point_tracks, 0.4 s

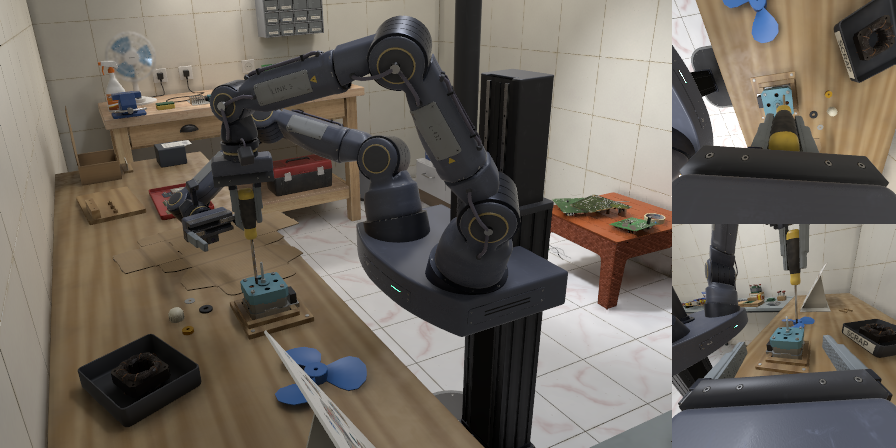R -246 32 1293, 63 33 -70, -78 27 -57, 110. L -170 -14 1103, 5 92 38, -98 12 -16, 29. Base. Camera 640, -5 -92 -38
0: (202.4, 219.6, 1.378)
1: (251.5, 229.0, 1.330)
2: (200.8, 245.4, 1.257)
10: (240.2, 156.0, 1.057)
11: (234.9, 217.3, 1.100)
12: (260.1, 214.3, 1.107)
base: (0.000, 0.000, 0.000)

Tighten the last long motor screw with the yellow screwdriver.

0: (202.4, 219.7, 1.378)
1: (251.5, 229.0, 1.330)
2: (200.8, 245.5, 1.257)
10: (235.1, 158.5, 1.053)
11: (239.0, 220.2, 1.091)
12: (246.0, 216.7, 1.106)
